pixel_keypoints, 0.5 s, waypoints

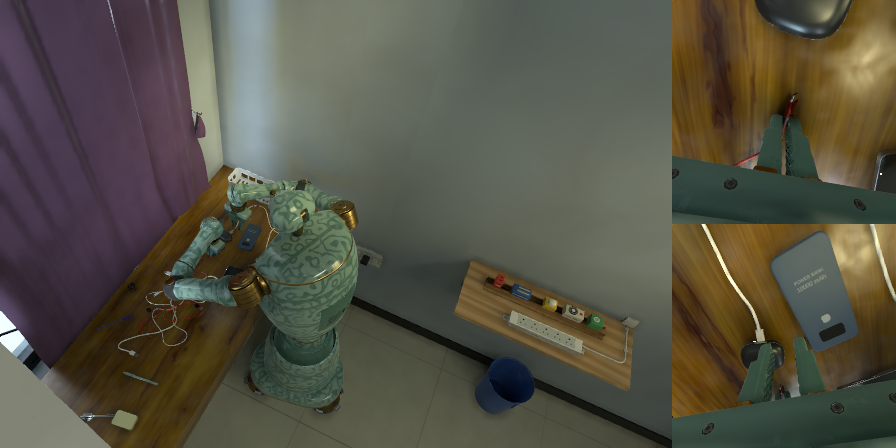R -435 7 2174, -17 65 75, 86 47 -22, 22. L -545 127 2150, -22 53 82, 81 57 -15, 6. Base. Camera 2120, 12 -59 -80

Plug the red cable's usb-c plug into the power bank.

R402474500 L376521499377543500374540499 B500500500
